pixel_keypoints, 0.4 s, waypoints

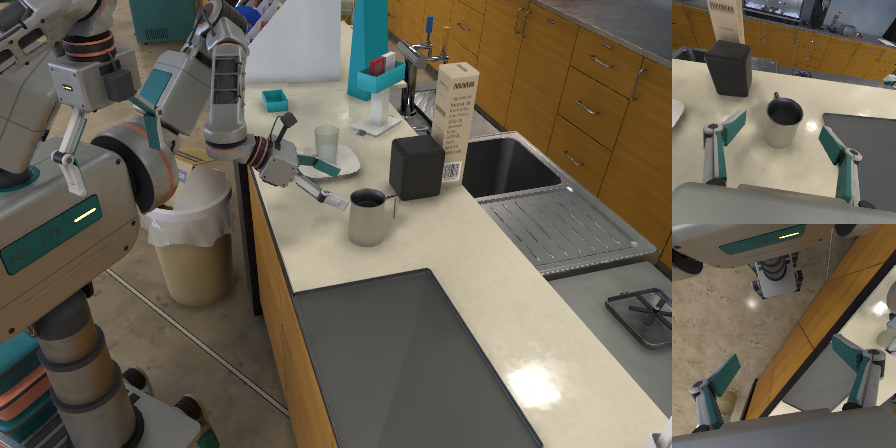R -328 -83 860, -1 81 59, 49 -51 71, 144. L 7 -80 1217, 85 34 40, 14 59 -80, 120. Camera 785, 1 -81 -59

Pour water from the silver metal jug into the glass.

R267307500241457498324384502 L477456542528513542517460539
